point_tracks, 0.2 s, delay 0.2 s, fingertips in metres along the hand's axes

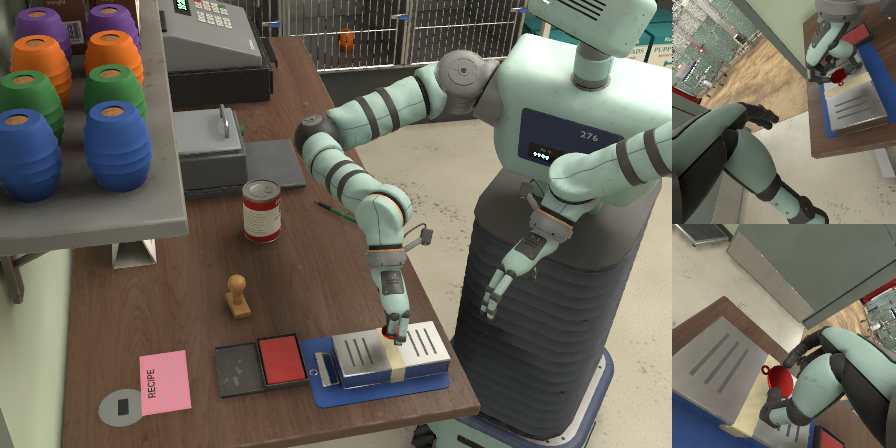R 94 180 1247, -4 80 60, 13 60 -79, 17, tips 14 18 91, 14 58 92, 5 38 53. L 273 112 1191, -4 80 60, 72 -40 57, 81, tips 13 20 98, 17 -99 98, 4 -100 99. Camera 961, 4 -80 -60
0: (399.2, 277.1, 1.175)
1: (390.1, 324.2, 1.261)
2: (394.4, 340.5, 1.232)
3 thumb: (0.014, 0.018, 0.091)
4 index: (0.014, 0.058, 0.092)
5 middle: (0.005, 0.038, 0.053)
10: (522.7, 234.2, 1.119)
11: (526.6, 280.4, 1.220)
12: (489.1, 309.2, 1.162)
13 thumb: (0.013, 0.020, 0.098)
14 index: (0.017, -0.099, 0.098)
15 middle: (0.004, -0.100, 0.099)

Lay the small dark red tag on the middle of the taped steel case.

0: (397.7, 292.0, 1.193)
1: (389.7, 340.8, 1.274)
2: (392.2, 350.5, 1.256)
3 thumb: (0.014, 0.028, 0.088)
4 index: (0.016, 0.048, 0.088)
13 thumb: (0.013, 0.021, 0.097)
14 index: (0.018, -0.099, 0.099)
15 middle: (0.004, -0.101, 0.100)
